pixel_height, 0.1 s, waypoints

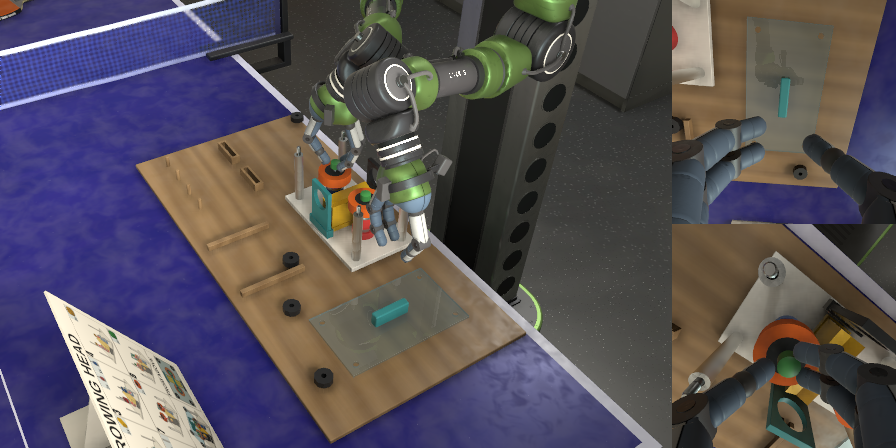R 13 777 1061, 0 100 0, 96 0 -27, 15, tips 0 -16 144, 12 16 146, -12 17 146. L 107 721 776, 0 100 0, 54 0 -84, 29, tips 0 24 145, 12 -22 147, -12 -22 147. Base. Camera 901, 1 66 75, 100 -2 0

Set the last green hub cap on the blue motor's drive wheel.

R339154134500500500501t500500500i500500500m500500500 L397242180500500500500t500500500i500500500m500500500 B500500500
